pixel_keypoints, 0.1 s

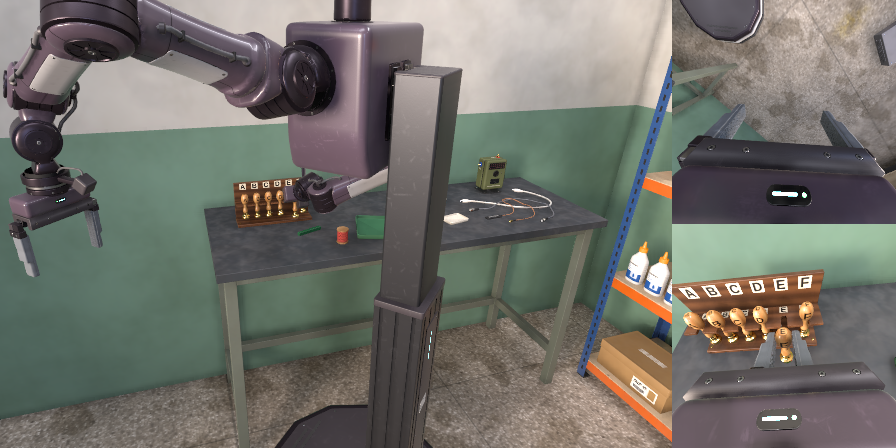R -135 -86 1565, -28 11 95, 95 -11 29, 23. L -476 52 825, -2 91 42, -47 36 -81, 110. Base. Camera 684, 2 -91 -42

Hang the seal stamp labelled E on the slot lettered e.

R466450503456460505462459501 L215448500195567500263521500 B500500500
